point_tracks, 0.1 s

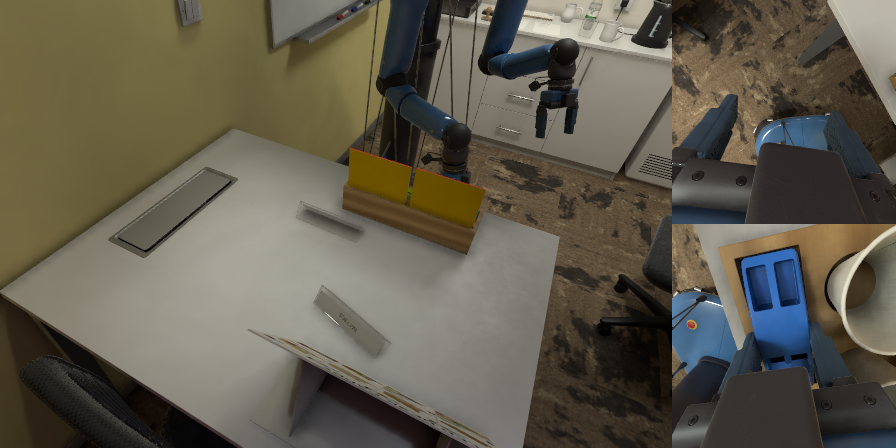R 349 -61 1236, 11 78 62, -47 59 -65, 52. L 666 -281 1243, 8 92 38, -95 18 -24, 94. Base. Camera 1144, 3 -73 -68
0: (453.1, 168.8, 1.162)
1: (453.7, 196.3, 1.260)
2: (446.9, 209.6, 1.213)
10: (558.6, 89.6, 1.198)
11: (538.0, 133.2, 1.230)
12: (569.0, 128.5, 1.257)
base: (0.000, 0.000, 0.000)

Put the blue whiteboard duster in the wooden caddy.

0: (453.1, 169.1, 1.162)
1: (454.4, 195.3, 1.265)
2: (446.2, 211.3, 1.208)
10: (558.6, 89.6, 1.198)
11: (538.1, 133.3, 1.230)
12: (569.1, 128.5, 1.257)
